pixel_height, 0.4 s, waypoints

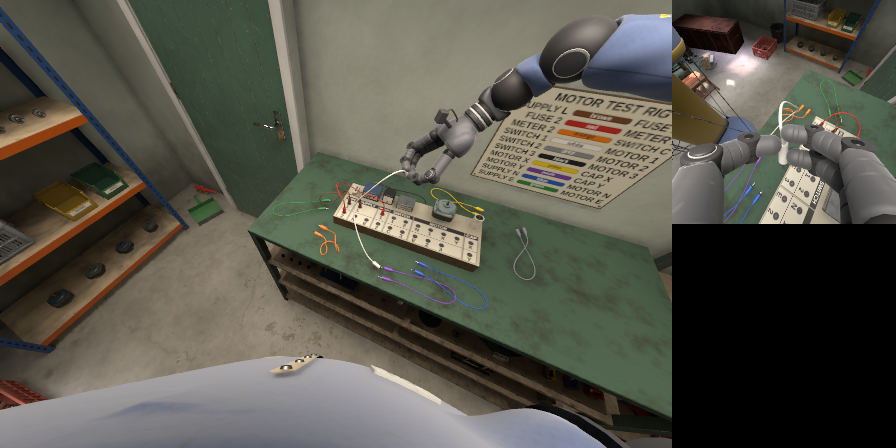R 191 393 476, -65 76 -8, -8 4 100, 2, tips 0 -14 159, 15 6 161, -15 14 161. Base. Camera 754, 0 79 62, 100 1 0

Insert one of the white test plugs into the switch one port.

R405186283503552530498t500507497i500494497m500494497 B500500500
